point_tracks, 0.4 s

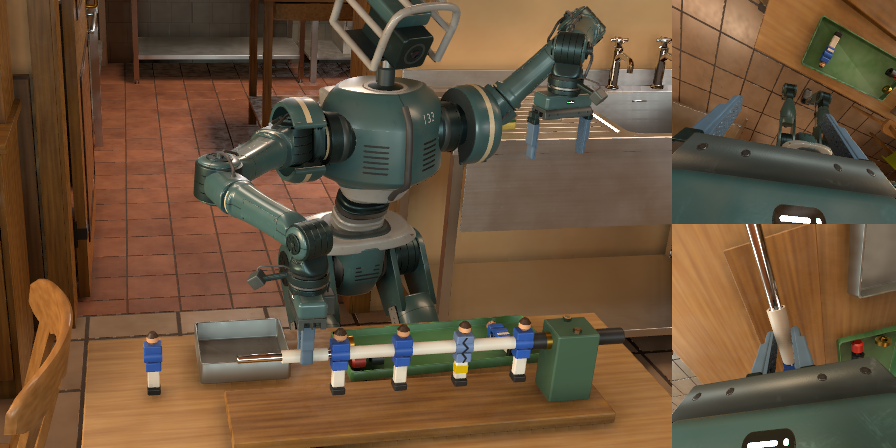R -52 218 1647, -5 92 38, -19 -38 90, 21. L 447 -151 1983, -5 92 39, -91 12 -39, 110. Base. Camera 984, 5 -92 -39
0: (306.7, 287.9, 1.601)
1: (306.2, 357.8, 1.629)
2: (302.2, 345.7, 1.665)
10: (563.0, 91.4, 1.936)
11: (528.3, 151.7, 1.957)
12: (580.8, 145.9, 2.009)
base: (0.000, 0.000, 0.000)

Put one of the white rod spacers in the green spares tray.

0: (258.7, 290.1, 1.586)
1: (258.4, 357.5, 1.622)
2: (257.0, 351.4, 1.641)
10: (562.9, 91.3, 1.936)
11: (528.2, 151.6, 1.957)
12: (580.7, 145.8, 2.009)
